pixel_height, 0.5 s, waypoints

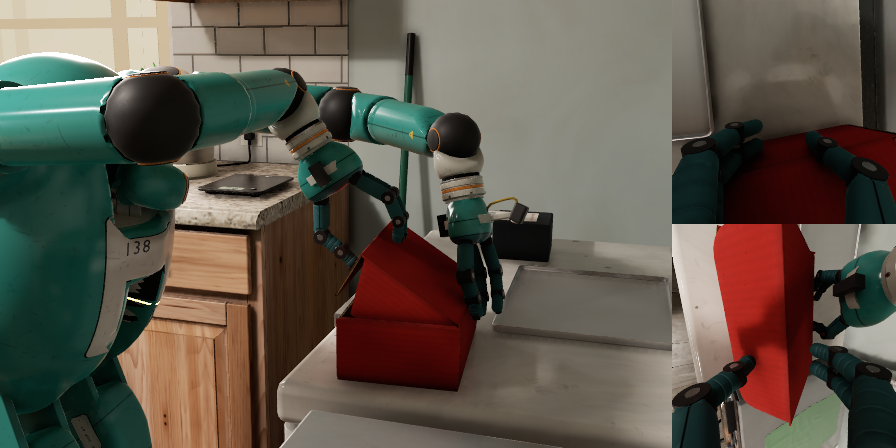R 49 274 1063, 53 84 -14, 81 -55 -21, 59, tips 0 -40 146, 12 36 147, -12 37 147. L 199 364 1068, 15 95 -29, -43 -20 -88, 46, tips 0 32 146, 12 -31 146, -12 -30 146. Base. Camera 435, 0 23 97, 100 1 0

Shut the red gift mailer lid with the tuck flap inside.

R374243160500500500494t500506499i500498500m500498500 L481304071500500500499t500499500i500500500m500500500 B500500500
